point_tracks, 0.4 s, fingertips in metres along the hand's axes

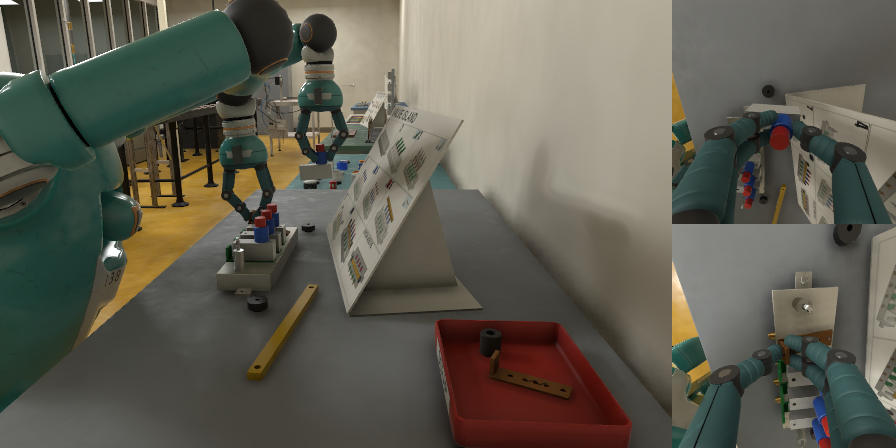R -161 -22 997, 10 96 26, 99 -7 -11, 1, tips 0 -9 145, 12 9 147, -12 9 147. L -28 -145 1076, 3 96 27, 100 0 -9, 13, tips 0 15 145, 12 -15 147, -12 -15 146. Base. Camera 317, -2 -96 -27
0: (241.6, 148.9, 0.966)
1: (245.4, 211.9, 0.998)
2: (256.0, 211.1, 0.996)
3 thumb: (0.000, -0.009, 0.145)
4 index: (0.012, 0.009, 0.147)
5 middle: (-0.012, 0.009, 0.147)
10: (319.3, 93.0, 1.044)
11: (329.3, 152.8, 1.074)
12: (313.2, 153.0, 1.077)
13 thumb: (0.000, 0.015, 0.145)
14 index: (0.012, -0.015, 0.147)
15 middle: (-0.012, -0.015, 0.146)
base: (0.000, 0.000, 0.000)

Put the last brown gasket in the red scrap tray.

0: (239.6, 123.7, 0.953)
1: (243.7, 188.3, 0.985)
2: (254.1, 187.5, 0.983)
3 thumb: (0.000, -0.008, 0.146)
4 index: (0.012, 0.007, 0.147)
5 middle: (-0.012, 0.006, 0.147)
10: (319.2, 92.7, 1.044)
11: (326.0, 152.6, 1.074)
12: (316.3, 152.7, 1.076)
13 thumb: (0.000, 0.004, 0.140)
14 index: (0.012, -0.004, 0.143)
15 middle: (-0.012, -0.005, 0.142)
